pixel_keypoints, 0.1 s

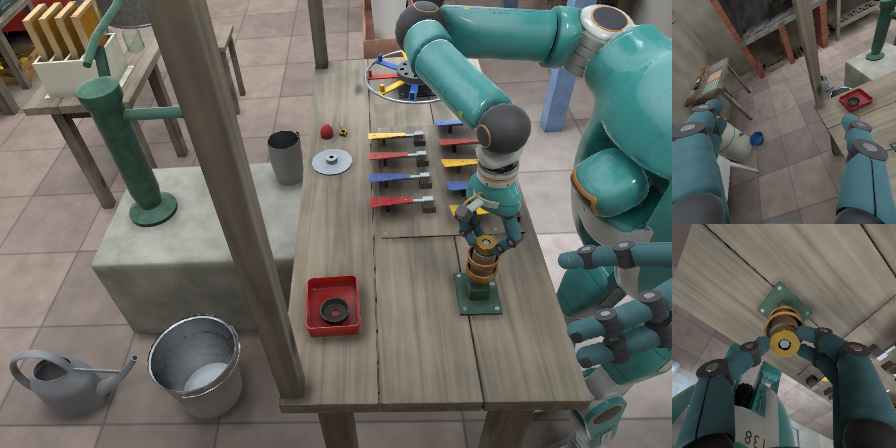R 261 30 903, 10 70 71, -66 -48 57, 28, tips 0 -23 146, 12 21 146, -12 21 147. L 218 63 460, -86 29 42, 30 -37 88, 126, tips 0 75 145, 12 -74 147, -12 -74 147. Camera 1657, -9 -70 -71

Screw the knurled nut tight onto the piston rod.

R656447500663533501634516499t500498500i500502500m500503500 L883552500
